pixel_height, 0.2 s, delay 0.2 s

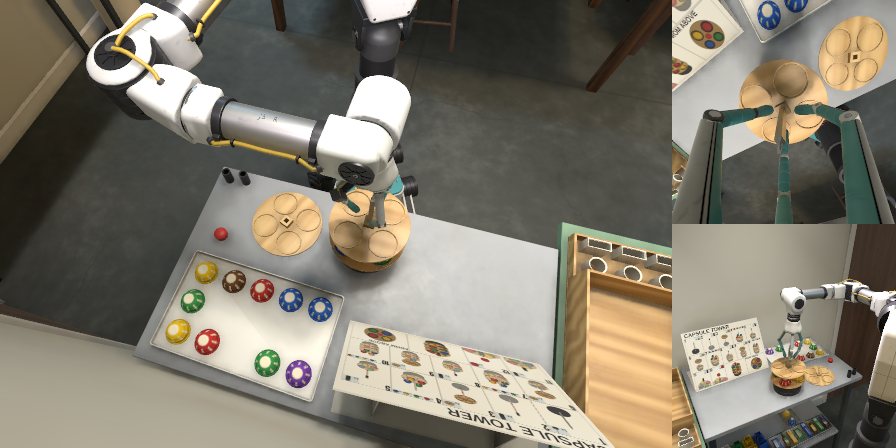R 59 690 342, 3 100 -1, -25 2 97, 38, tips 0 -25 199, 22 13 199, -22 13 200. Base. Camera 879, -1 91 41, 100 1 0

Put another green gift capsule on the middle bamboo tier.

R368200231501500501501t500500500i500500500m500500500
